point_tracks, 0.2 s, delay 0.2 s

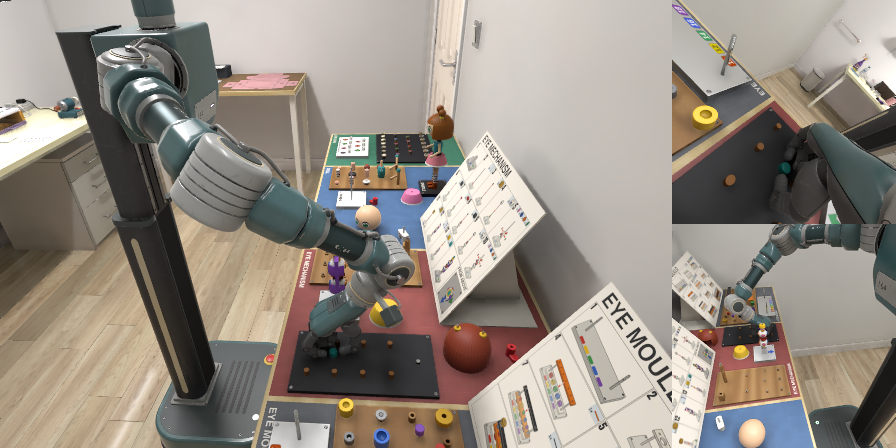R -6 248 786, 3 85 52, -99 10 -10, 11, tips 18 28 106, 18 65 107, 6 44 74, -10 40 66, -22 39 60. Base. Camera 615, -4 -85 -52
0: (329.4, 307.0, 0.724)
1: (339.9, 353.3, 0.788)
2: (323.7, 355.4, 0.785)
3: (0.018, 0.028, 0.106)
4: (0.018, 0.065, 0.107)
5: (0.006, 0.044, 0.074)
6: (-0.010, 0.040, 0.066)
7: (-0.022, 0.039, 0.060)
base: (0.000, 0.000, 0.000)

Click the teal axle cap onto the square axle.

0: (329.3, 307.2, 0.724)
1: (337.7, 353.7, 0.788)
2: (325.8, 355.3, 0.785)
3: (0.018, 0.033, 0.106)
4: (0.019, 0.058, 0.108)
6: (-0.010, 0.040, 0.067)
7: (-0.021, 0.038, 0.060)
